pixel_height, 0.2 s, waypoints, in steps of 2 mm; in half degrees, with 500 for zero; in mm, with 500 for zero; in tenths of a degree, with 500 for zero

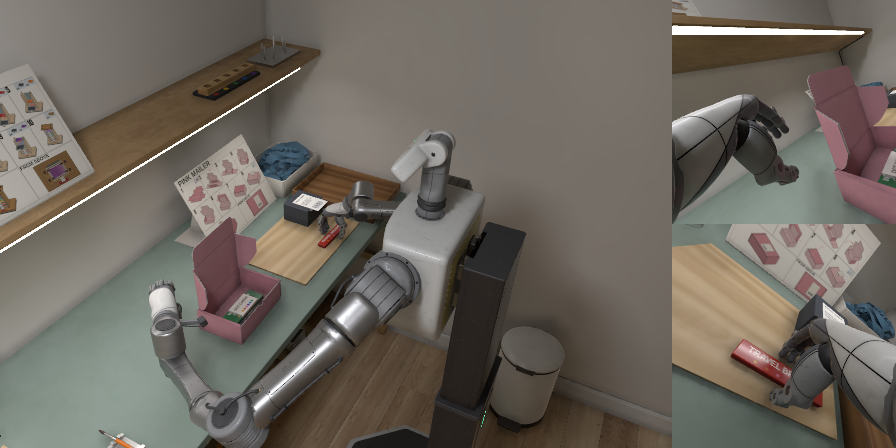R 16 1327 1825, -1 100 1, -86 -1 51, 53, tips 13 16 134, 25 85 135, 6 86 135, -11 87 131. L -425 1158 1251, -4 74 67, 44 61 -65, 56, tips 13 -15 134, 24 -87 136, 7 -87 135, -12 -88 131. Base. Camera 2171, 1 58 82, 100 -2 0

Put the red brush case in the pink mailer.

R331232421500499500496t500503500i500496500m500497500r500497500 L173301507499500500501t500501500i500500500m500500500r500500500 B500499500
